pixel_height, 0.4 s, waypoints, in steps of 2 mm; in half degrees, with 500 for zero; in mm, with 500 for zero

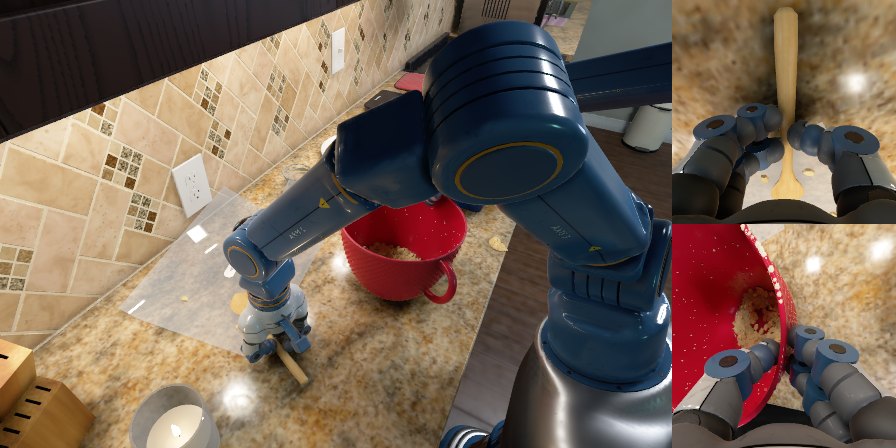R 195 433 582, -51 86 -7, 54 38 75, 1, tips 0 -13 116, 15 11 120, -15 11 120. L -90 552 343, 0 100 0, -76 0 -65, 2, tips 0 14 107, 16 -10 111, -16 -11 108. Camera 1491, 1 66 75, 100 -1 0

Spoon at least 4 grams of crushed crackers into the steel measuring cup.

R436194529500500500499t500506496i499497499m500498499 L275342465500502500505t500503500i500497498m500498500
